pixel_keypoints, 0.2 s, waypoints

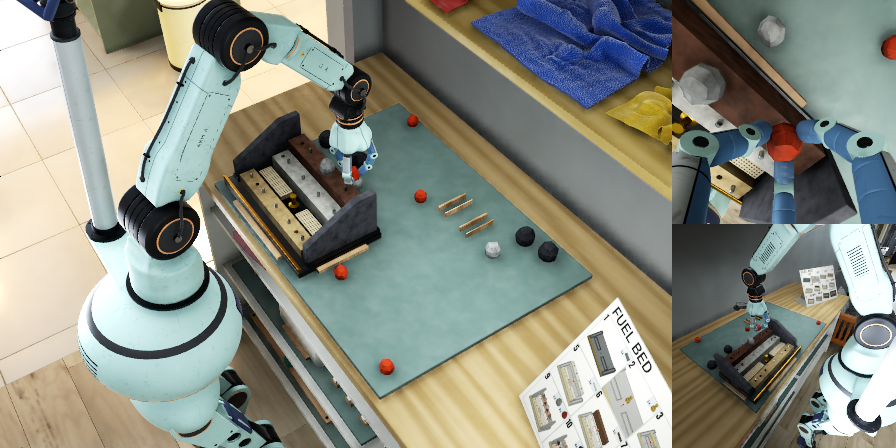R 37 -118 1909, 5 69 73, 73 47 -49, 24, tips 0 -19 146, 17 10 146, -18 10 146. Base. Camera 1436, -5 -69 -72

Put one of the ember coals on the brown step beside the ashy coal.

R506368499504424497514433500t500508497i490494495m510495496 B500500500
